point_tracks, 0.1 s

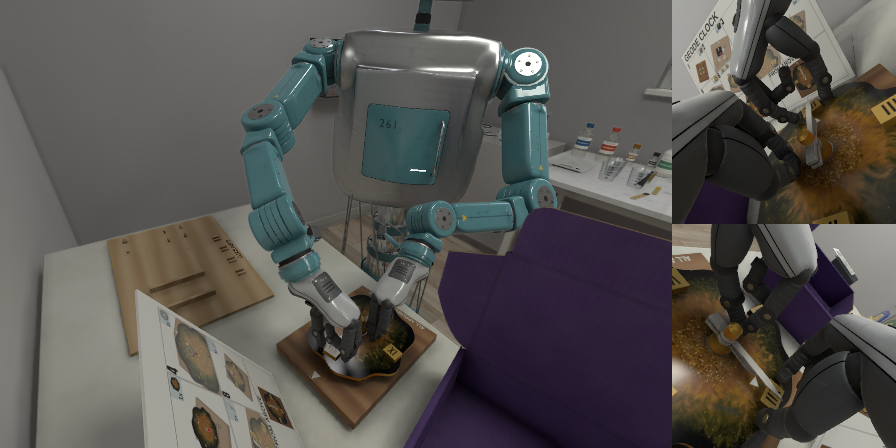R -4 200 513, -5 90 44, 80 30 -52, 19, tips 15 23 124, 15 71 126, 6 43 74. L 72 189 547, -19 94 28, 47 -16 87, 0, tips 15 -47 121, 19 -55 126, 7 -45 63. Base. Camera 1288, 5 -86 -50
0: (336.9, 286.3, 0.461)
1: (323.4, 340.1, 0.524)
2: (342.6, 352.2, 0.503)
3: (0.015, 0.023, 0.124)
4: (0.015, 0.071, 0.126)
5: (0.006, 0.043, 0.074)
10: (393.6, 270.1, 0.514)
11: (378.6, 329.7, 0.556)
12: (374.5, 335.0, 0.539)
13: (0.015, -0.047, 0.121)
14: (0.019, -0.055, 0.126)
15: (0.007, -0.045, 0.063)
base: (0.000, 0.000, 0.000)

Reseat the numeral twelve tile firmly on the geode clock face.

0: (337.4, 289.8, 0.462)
1: (322.7, 342.2, 0.525)
2: (342.2, 355.0, 0.505)
3: (0.016, 0.022, 0.125)
4: (0.015, 0.070, 0.126)
10: (392.7, 276.9, 0.520)
11: (378.5, 334.9, 0.563)
12: (374.4, 340.5, 0.546)
13: (0.016, -0.054, 0.119)
14: (0.020, -0.043, 0.122)
